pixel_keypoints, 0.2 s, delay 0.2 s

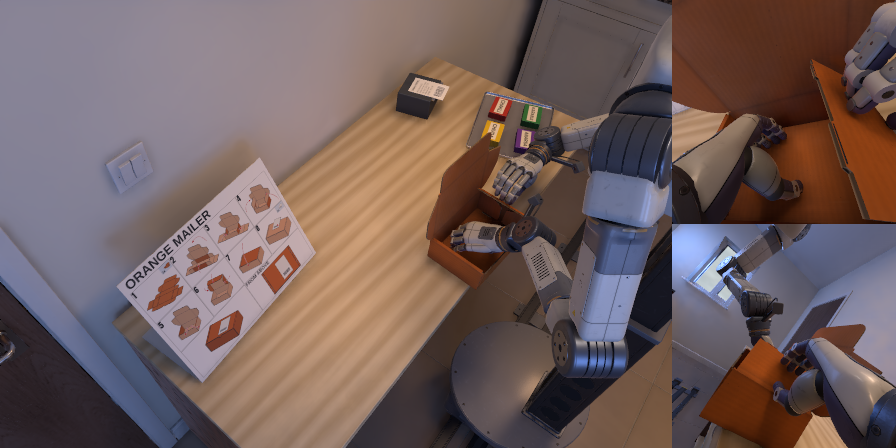R 446 -62 1333, -52 84 13, -42 -12 -90, 31, tips 18 37 119, 21 86 126, 4 80 125, -12 81 121, -27 83 109. L 361 51 1340, 9 38 92, 91 35 -23, 67, tips 15 -6 124, 21 -88 125, 4 -88 126, -14 -88 121, -28 -90 109. Base. Camera 1103, 0 -62 -78

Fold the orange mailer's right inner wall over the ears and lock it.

R692411488670469519662472496t494461504i500491500m500497501r500496500l500496500 L645509507657543504621526508t500500500i500500500m500497501r500516501 B500500500
